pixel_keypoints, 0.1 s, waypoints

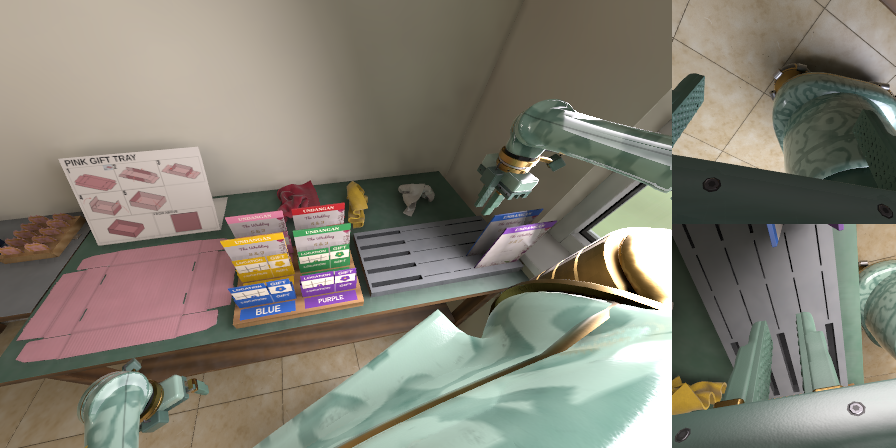R 379 -45 574, -1 67 74, 18 73 -66, 20. L -383 441 543, 0 67 74, 85 -39 35, 110. Base. Head -32 48. Camera 1434, 0 -67 -74

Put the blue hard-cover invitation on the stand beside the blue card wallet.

R686411505652464505663479506 L311764499 B500500500 E504502
